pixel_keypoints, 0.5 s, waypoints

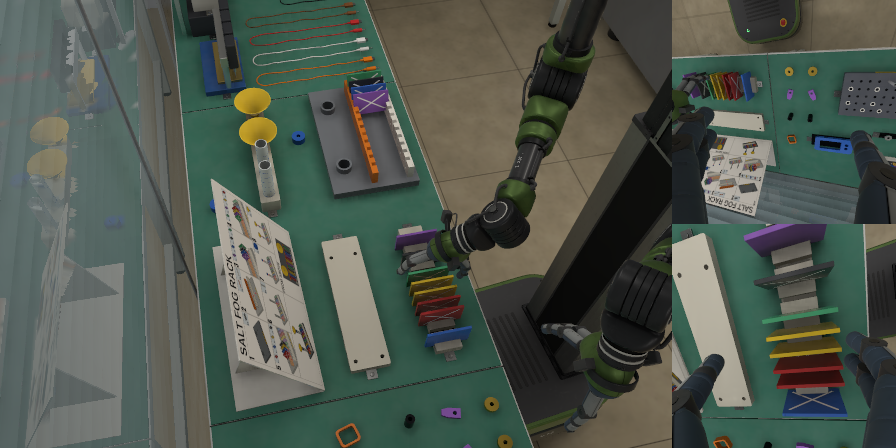R 210 100 1347, -19 45 87, 98 0 21, 118, tips 0 -68 145, 12 67 147, -12 67 147. L 356 236 960, -18 36 92, 5 93 -35, 126, tips 0 75 145, 12 -74 147, -12 -74 147. Base. Camera 1299, 0 -56 -83

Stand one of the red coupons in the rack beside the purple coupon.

R615589512575618522632611507t500501500i500500500m500500500 L769708500733797500717655500 B500500500
